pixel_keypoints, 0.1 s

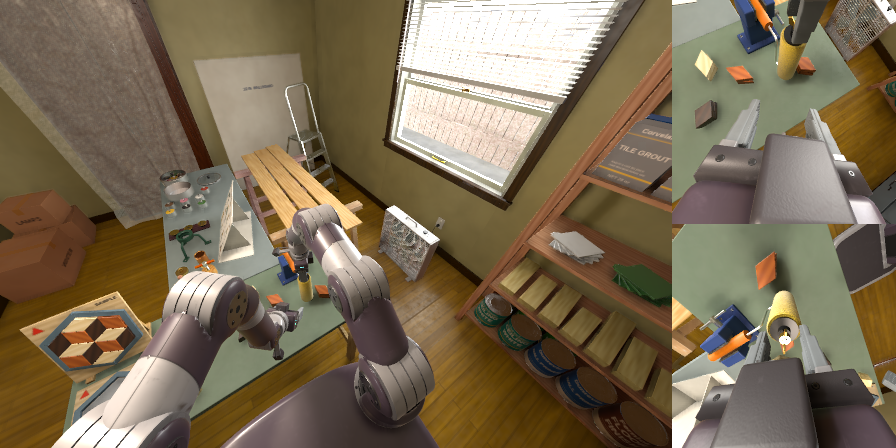R -133 202 912, -1 73 68, 16 67 -72, 44. L -159 300 777, 8 12 99, 99 10 -10, 66. Base. Camera 1814, 0 -74 -68

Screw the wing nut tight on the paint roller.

R464546491466565492467584491 L442644500 B500500500
